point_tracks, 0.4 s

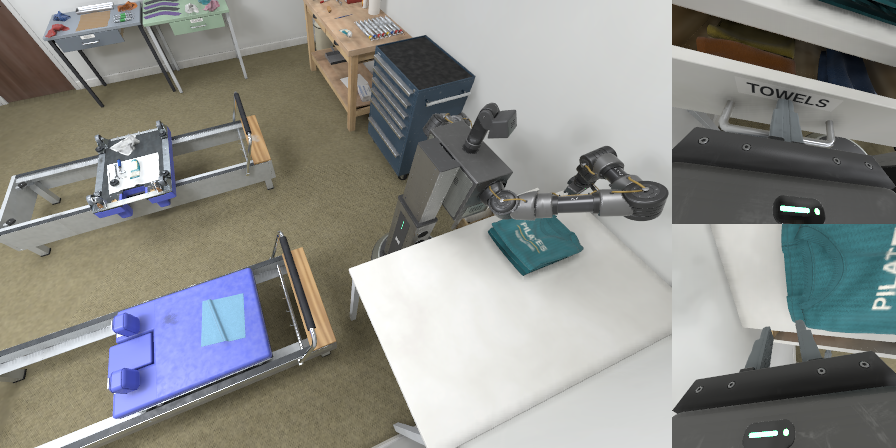R 1094 -127 1295, 34 42 84, -81 58 4, 33. L 946 -128 1663, 33 94 -6, -93 31 -18, 0. Base. Camera 2081, -2 -54 -84
0: (581.7, 181.3, 1.194)
1: (576.3, 192.2, 1.294)
2: (566.6, 198.8, 1.296)
10: (487.1, 182.6, 1.670)
11: (492.9, 202.0, 1.661)
12: (495.7, 201.0, 1.664)
base: (0.000, 0.000, 0.000)

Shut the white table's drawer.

0: (581.9, 181.5, 1.194)
1: (576.4, 192.3, 1.294)
2: (566.7, 198.9, 1.296)
10: (490.7, 186.7, 1.652)
11: (496.7, 206.3, 1.642)
12: (499.6, 205.3, 1.646)
base: (0.000, 0.000, 0.001)
